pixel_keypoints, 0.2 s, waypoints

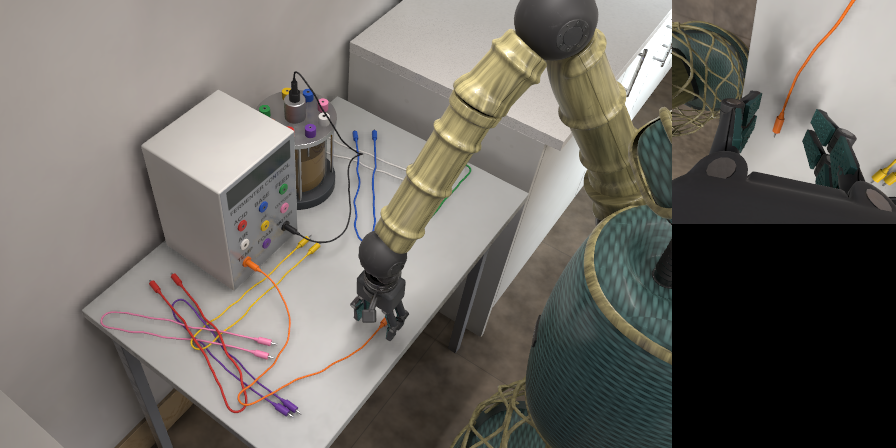R 87 191 1450, 2 60 80, -80 -47 37, 66. Base. Camera 1283, 2 -65 -76

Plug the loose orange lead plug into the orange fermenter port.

R544593501559655501524623501 B500500500
